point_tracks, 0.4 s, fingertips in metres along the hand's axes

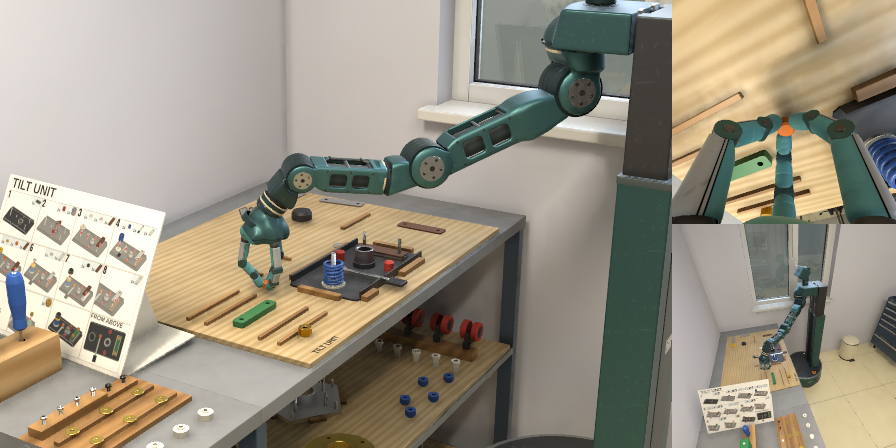R -144 117 2146, 0 94 33, 100 -1 3, 12, tips 0 -12 151, 13 8 151, -14 8 152. Base. Camera 1629, 0 -95 -33
0: (263.9, 225.0, 2.106)
1: (257.4, 279.9, 2.146)
2: (272.8, 279.8, 2.147)
3 thumb: (0.000, -0.012, 0.151)
4 index: (0.013, 0.008, 0.151)
5 middle: (-0.014, 0.008, 0.152)
base: (0.000, 0.000, 0.000)

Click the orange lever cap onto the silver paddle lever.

0: (276.5, 197.6, 2.107)
1: (267.4, 252.9, 2.147)
2: (288.0, 253.0, 2.146)
3 thumb: (0.000, 0.014, 0.134)
4 index: (-0.019, -0.011, 0.125)
5 middle: (0.020, -0.012, 0.124)
